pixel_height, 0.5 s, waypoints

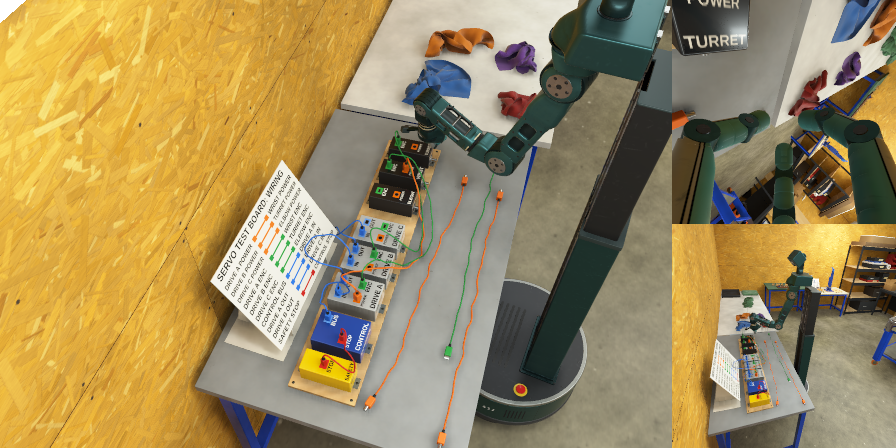R 287 1397 1481, 50 65 57, 45 -76 47, 32, tips 0 -24 152, 21 12 152, -21 12 152. Base. Camera 1556, -4 78 62, 100 5 0

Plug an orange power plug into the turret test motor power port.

R452136143498437474501t500500500i500500500m500500500 B500500500
